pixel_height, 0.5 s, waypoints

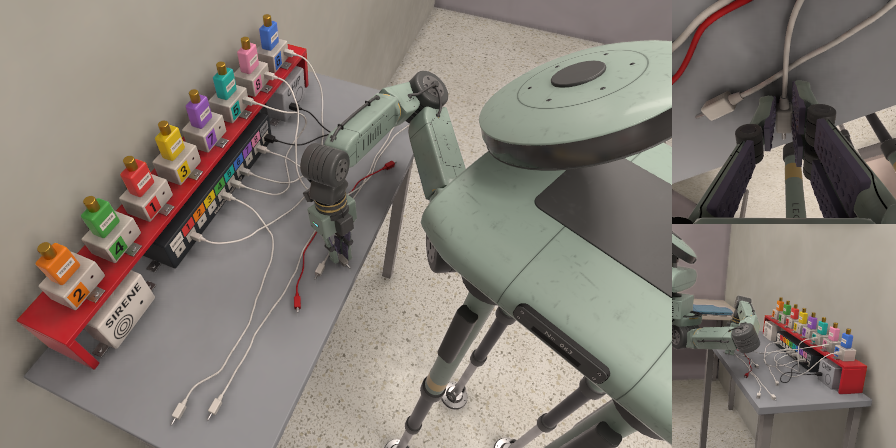R 3 873 575, 10 99 -12, 78 0 63, 13. Base. Camera 894, 0 80 60, 100 0 0

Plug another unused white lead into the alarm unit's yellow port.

R336242056500527500487 B500500500
